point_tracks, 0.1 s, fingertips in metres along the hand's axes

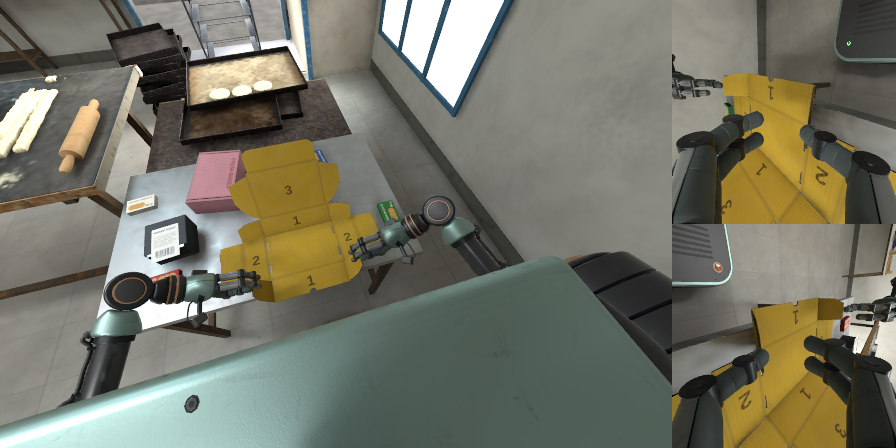R 68 89 628, -75 51 43, -60 -24 -76, 34, tips 0 -23 144, 12 27 146, -12 28 147. L -224 162 585, 74 14 66, -61 54 58, 35, tips 0 24 144, 12 -28 147, -12 -28 146. Base. Camera 677, 0 -51 -86
0: (396.5, 233.8, 0.576)
1: (364.2, 255.8, 0.648)
2: (354.2, 253.3, 0.607)
3 thumb: (0.000, -0.023, 0.144)
4 index: (0.012, 0.027, 0.146)
5 middle: (-0.012, 0.028, 0.147)
10: (196.7, 287.4, 0.507)
11: (245.3, 288.9, 0.601)
12: (253.6, 280.8, 0.569)
13 thumb: (0.000, 0.024, 0.144)
14 index: (0.012, -0.028, 0.147)
15 middle: (-0.012, -0.028, 0.146)
base: (0.000, 0.000, 0.000)

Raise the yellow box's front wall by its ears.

0: (394.0, 233.7, 0.570)
1: (361.1, 256.0, 0.640)
2: (351.1, 253.2, 0.599)
3 thumb: (0.000, -0.023, 0.145)
4 index: (0.012, 0.028, 0.146)
5 middle: (-0.012, 0.028, 0.146)
10: (199.8, 285.6, 0.503)
11: (249.1, 287.0, 0.596)
12: (256.8, 279.0, 0.565)
13 thumb: (0.000, 0.023, 0.145)
14 index: (0.012, -0.027, 0.147)
